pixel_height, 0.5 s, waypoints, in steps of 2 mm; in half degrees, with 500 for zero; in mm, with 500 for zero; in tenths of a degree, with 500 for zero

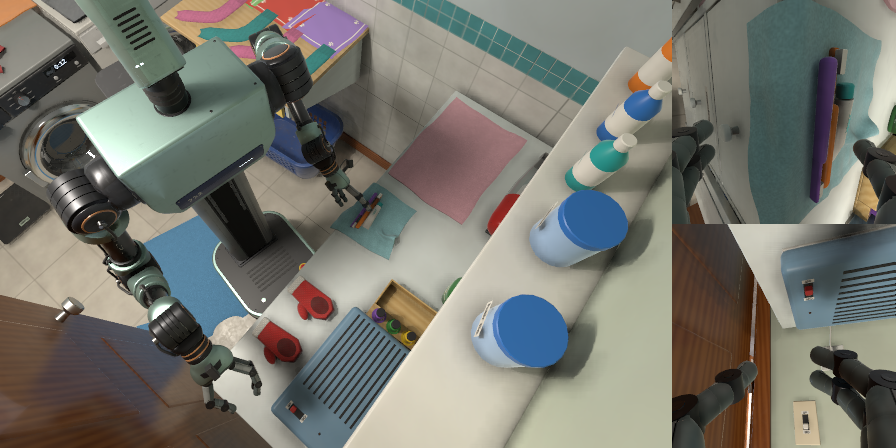R -208 939 -43, 49 64 -59, 76 0 64, 45, tips 0 -32 145, 12 31 146, -12 30 146. L 61 1169 533, 52 75 -42, 58 -67 -47, 122, tips 0 70 145, 12 -69 146, -12 -69 146. Base. Camera 2033, 0 93 37, 100 0 0

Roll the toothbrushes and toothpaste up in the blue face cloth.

R242396547500500500501t500500500i500500500m500501500 L356206427496500494504t500502500i500498500m500498500 B499500500
